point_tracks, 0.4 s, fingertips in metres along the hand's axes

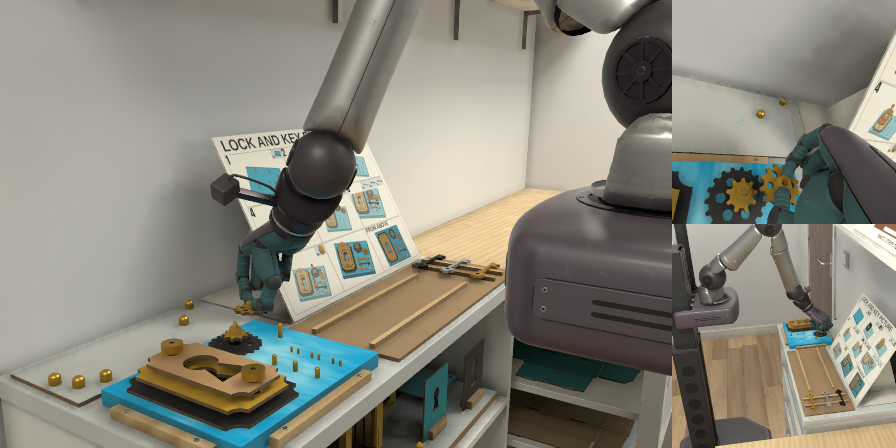R -108 113 840, -13 98 16, -47 -20 86, 4, tips 18 33 106, 19 59 108, 6 45 63, -10 42 56, -22 41 51. Base. Camera 346, 0 -98 -22
0: (262.5, 219.7, 0.822)
1: (255.9, 312.2, 0.830)
2: (249.5, 306.6, 0.850)
3 thumb: (0.018, 0.033, 0.106)
4 index: (0.019, 0.059, 0.108)
5 middle: (0.006, 0.045, 0.063)
6 ring: (-0.010, 0.042, 0.056)
7 little: (-0.022, 0.041, 0.051)
base: (0.000, 0.000, 0.000)

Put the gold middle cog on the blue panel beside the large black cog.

0: (292.0, 225.7, 0.820)
1: (284.4, 318.0, 0.830)
2: (278.5, 313.0, 0.847)
3 thumb: (0.018, 0.036, 0.104)
4 index: (0.019, 0.054, 0.106)
6 ring: (-0.010, 0.043, 0.056)
7 little: (-0.021, 0.041, 0.052)
